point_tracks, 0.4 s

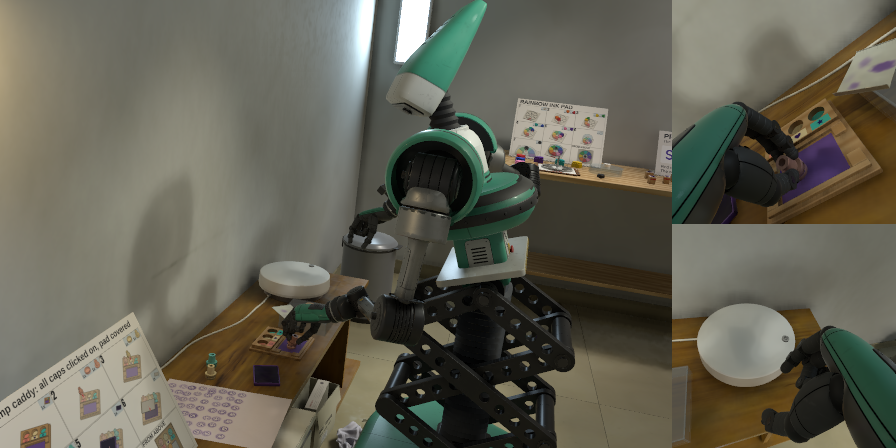R 67 56 2118, -41 91 -4, -65 -26 71, 28, tips 15 17 124, 15 77 125, 6 43 74, -10 41 66, -22 39 59. L -108 301 1813, -43 83 36, 86 49 -11, 9, tips 15 -35 124, 24 -57 125, 6 -60 125, -10 -43 57, -22 -41 52. Base. Camera 831, 10 -96 -27
0: (372.4, 205.8, 2.122)
1: (362.0, 243.4, 2.101)
2: (351.5, 239.0, 2.135)
3: (0.015, 0.017, 0.124)
4: (0.015, 0.077, 0.125)
5: (0.006, 0.043, 0.074)
6: (-0.010, 0.041, 0.066)
7: (-0.022, 0.039, 0.059)
10: (313.2, 300.9, 1.769)
11: (299.1, 339.3, 1.811)
12: (289.7, 333.8, 1.814)
13: (0.015, -0.035, 0.124)
14: (0.024, -0.057, 0.125)
15: (0.006, -0.060, 0.125)
16: (-0.010, -0.043, 0.057)
17: (-0.022, -0.041, 0.052)
base: (0.000, 0.000, 0.000)

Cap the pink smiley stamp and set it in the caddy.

0: (372.4, 205.8, 2.122)
1: (362.0, 243.4, 2.101)
2: (351.4, 239.0, 2.135)
4: (0.016, 0.076, 0.125)
7: (-0.021, 0.039, 0.059)
10: (300.6, 296.3, 1.776)
11: (296.6, 337.8, 1.813)
12: (289.5, 335.6, 1.817)
13: (0.015, -0.044, 0.121)
14: (0.023, -0.053, 0.124)
15: (0.006, -0.054, 0.122)
16: (-0.010, -0.043, 0.056)
17: (-0.022, -0.042, 0.051)
